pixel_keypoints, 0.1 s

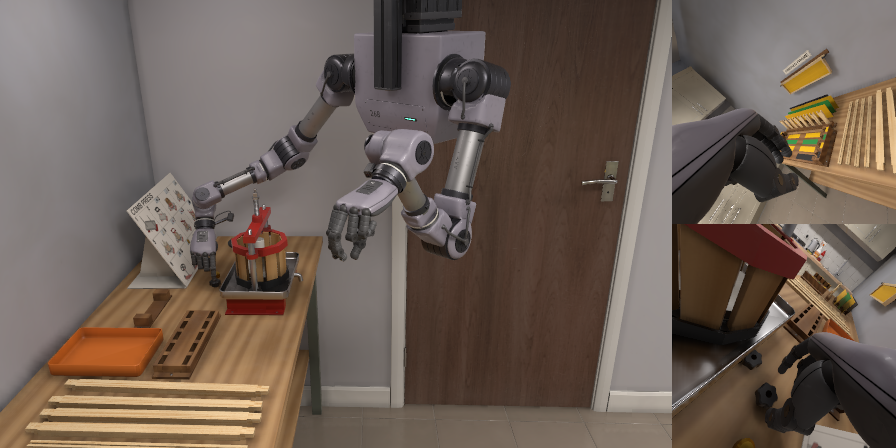R -391 153 1773, 2 93 36, 10 36 -93, 32, tips 15 14 124, 23 78 126, 5 44 74, -11 40 66, -27 37 60. L 20 50 1001, -15 98 12, 73 3 68, 22, tips 15 -28 124, 22 -66 126, 5 -65 125, -11 -40 66, -27 -37 60. Base. Camera 815, -3 -93 -36

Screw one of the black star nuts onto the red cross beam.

R372520501377568498375577503t500505500i499496500m500500500r500500500l500500500 L521441500517540498503540502t500500500i500499500m500500500r500500500l500500500
